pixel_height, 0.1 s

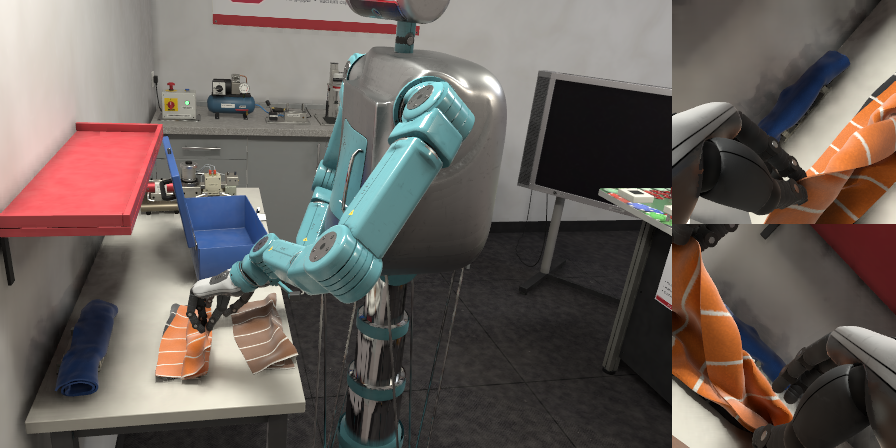R -234 716 1213, -57 81 -14, -78 -59 -20, 35, tips 15 22 125, 21 72 126, 4 72 126. L -229 658 1042, -17 98 1, 98 17 -3, 0, tips 16 -39 125, 24 -51 126, 3 -50 126. Base. Camera 768, 2 37 93, 100 -6 0

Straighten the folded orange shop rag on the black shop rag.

R216310041499502503501t500500500i500500500m500500500 L205323110t501480493i496513495m501506496
